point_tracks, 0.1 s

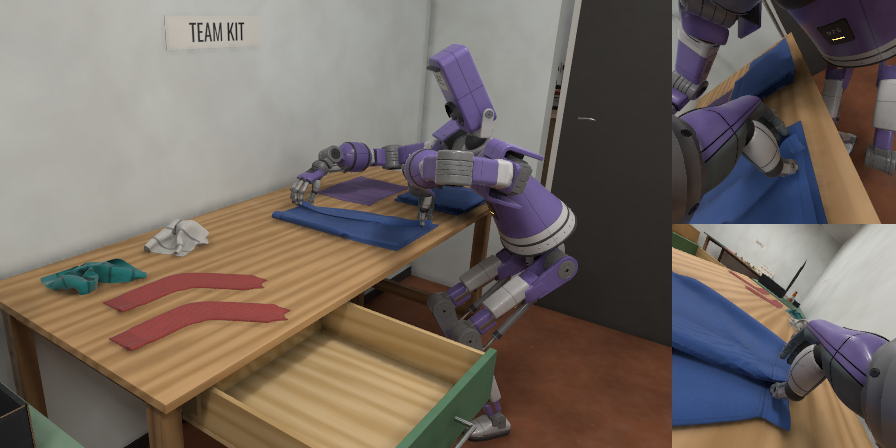R -113 -74 2083, -26 97 1, -51 -13 -85, 43, tips 15 18 124, 21 76 125, 4 75 125, -13 73 121. L 296 -13 1950, -2 94 34, -41 31 -86, 43, tips 15 -18 124, 21 -76 125, 4 -75 125, -13 -75 122. Base. Camera 1491, 3 -94 -35
0: (312.0, 169.5, 2.082)
1: (308.2, 203.5, 2.110)
2: (298.3, 200.8, 2.056)
3: (0.015, 0.018, 0.124)
4: (0.021, 0.076, 0.125)
5: (0.004, 0.075, 0.125)
6: (-0.013, 0.073, 0.121)
10: (426.8, 184.4, 1.909)
11: (421.4, 222.0, 1.923)
12: (426.5, 216.3, 1.977)
13: (0.015, -0.018, 0.124)
14: (0.021, -0.076, 0.125)
15: (0.004, -0.075, 0.125)
16: (-0.013, -0.075, 0.122)
base: (0.000, 0.000, 0.000)

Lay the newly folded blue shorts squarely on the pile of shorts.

0: (312.0, 169.5, 2.082)
1: (308.1, 203.5, 2.109)
2: (298.4, 200.8, 2.056)
3: (0.015, 0.019, 0.125)
5: (0.005, 0.076, 0.125)
6: (-0.013, 0.076, 0.121)
10: (426.8, 184.4, 1.909)
11: (421.4, 221.9, 1.924)
12: (426.5, 216.3, 1.977)
13: (0.015, -0.019, 0.124)
15: (0.004, -0.076, 0.125)
16: (-0.013, -0.075, 0.121)
